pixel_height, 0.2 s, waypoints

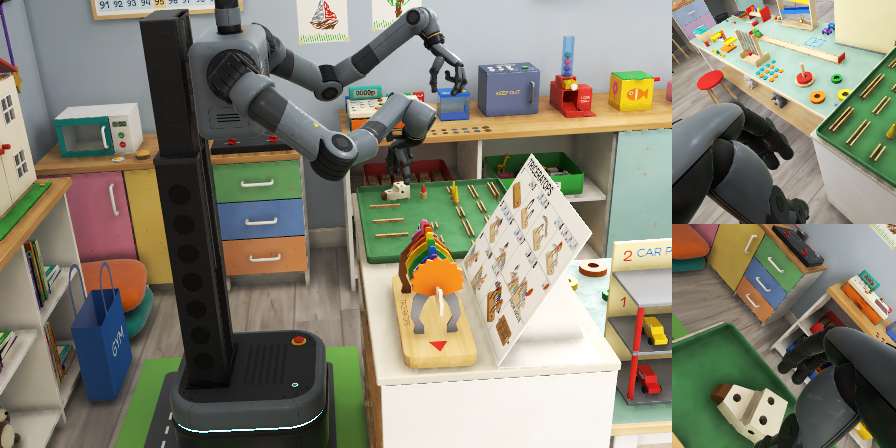R 141 743 2014, 0 100 0, -32 0 95, 70, tips 17 4 123, 27 90 125, 6 90 125, -13 40 67. L 295 559 2235, -22 95 -24, -92 -12 36, 42, tips 17 -17 124, 26 -76 125, 6 -76 124, -13 -40 66. Base. Camera 814, -2 40 92, 100 6 0

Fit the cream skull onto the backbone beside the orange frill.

R399179058500500500490t500506500i499494500m500495500r500501500 L444088255500500500499t500500500i501500500m500500500r500500500 B500500500
